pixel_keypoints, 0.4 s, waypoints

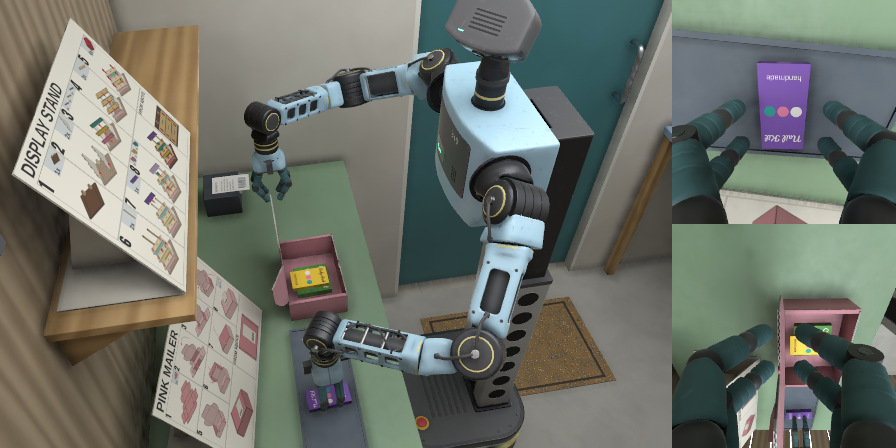R -167 -83 1528, 4 77 63, 98 -15 11, 18, tips 19 -17 131, 19 17 131, -19 17 131, -19 -17 131. L -19 373 1316, 3 71 71, 24 68 -69, 63, tips 18 40 131, 19 -40 131, -19 -40 131, -19 40 131. Base. Camera 2068, -2 -71 -70

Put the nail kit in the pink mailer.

R431394500428453500444450500t500500500i500500500m500500500r500500500 L489709513495775512487727512t500500500i500500500m500499500r500500500 B500500500
